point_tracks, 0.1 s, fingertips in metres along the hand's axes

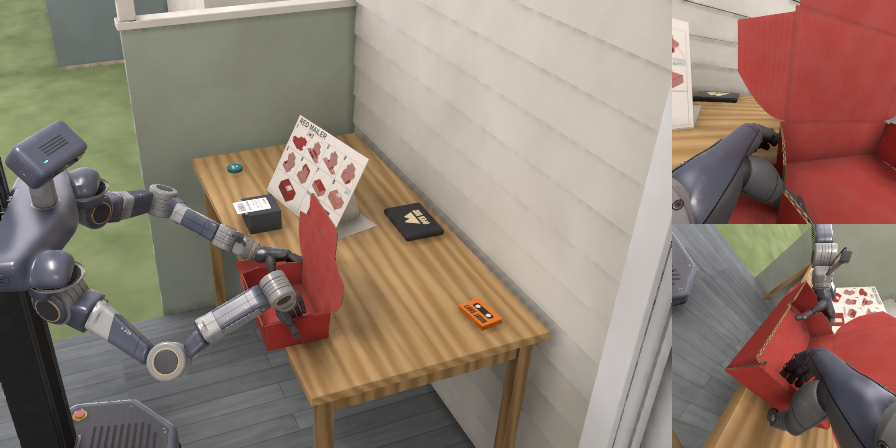R -111 275 1942, 35 79 50, -27 -43 86, 45, tips 15 17 125, 21 77 125, 4 77 125, -12 78 121, -28 79 109. L -131 169 2164, 47 87 -18, -88 43 -19, 96, tips 18 18 119, 21 -97 126, 4 -106 125, -13 -107 122, -28 -104 103. Base. Camera 2085, 0 -85 -52
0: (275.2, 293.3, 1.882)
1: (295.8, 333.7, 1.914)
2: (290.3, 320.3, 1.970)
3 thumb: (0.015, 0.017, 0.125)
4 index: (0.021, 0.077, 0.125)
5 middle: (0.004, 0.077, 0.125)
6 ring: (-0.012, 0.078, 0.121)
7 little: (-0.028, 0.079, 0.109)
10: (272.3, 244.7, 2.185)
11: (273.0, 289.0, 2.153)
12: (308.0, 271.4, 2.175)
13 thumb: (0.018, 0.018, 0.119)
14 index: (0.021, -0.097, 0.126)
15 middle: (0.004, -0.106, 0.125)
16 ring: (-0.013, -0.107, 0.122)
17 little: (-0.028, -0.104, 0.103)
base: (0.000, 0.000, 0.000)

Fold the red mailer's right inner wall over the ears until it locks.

0: (275.3, 293.4, 1.882)
1: (295.9, 333.8, 1.915)
2: (290.4, 320.3, 1.971)
6 ring: (-0.012, 0.079, 0.121)
10: (272.2, 243.0, 2.180)
11: (273.4, 287.2, 2.146)
12: (308.2, 269.6, 2.174)
13 thumb: (0.007, 0.015, 0.119)
14 index: (0.022, -0.092, 0.128)
15 middle: (0.004, -0.107, 0.125)
17 little: (-0.028, -0.105, 0.102)
